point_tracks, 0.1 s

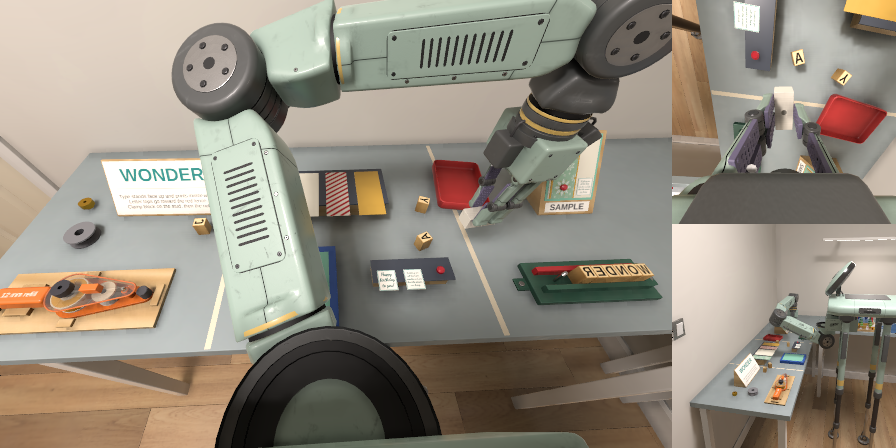R 238 -27 425, -2 59 81, -18 -79 58, 24. Base. Head -3 52. Camera 459, 0 -62 -79
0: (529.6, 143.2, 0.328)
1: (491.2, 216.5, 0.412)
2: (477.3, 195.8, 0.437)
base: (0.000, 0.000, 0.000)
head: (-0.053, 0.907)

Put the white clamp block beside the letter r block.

0: (584.3, 156.6, 0.315)
1: (532.6, 228.0, 0.401)
2: (518.7, 208.2, 0.423)
head: (-0.055, 0.905)
